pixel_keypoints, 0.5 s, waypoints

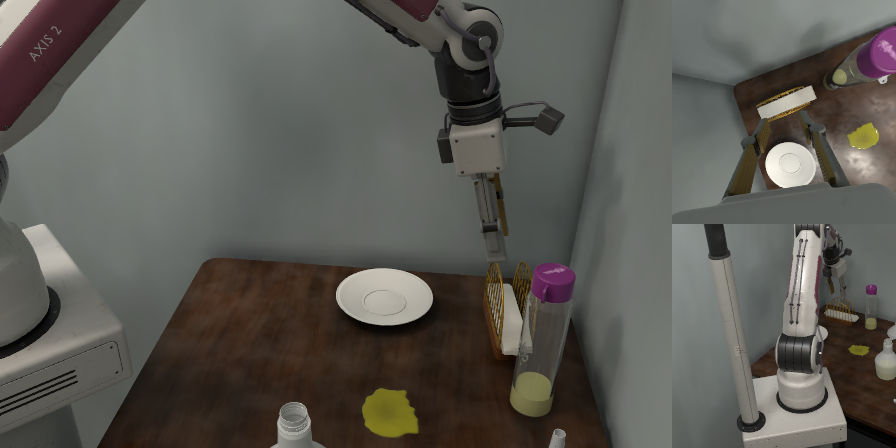R 217 17 886, 26 84 48, -24 54 -81, 51. Camera 617, 0 -87 -49

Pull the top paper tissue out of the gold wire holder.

R676408532677507530685546527
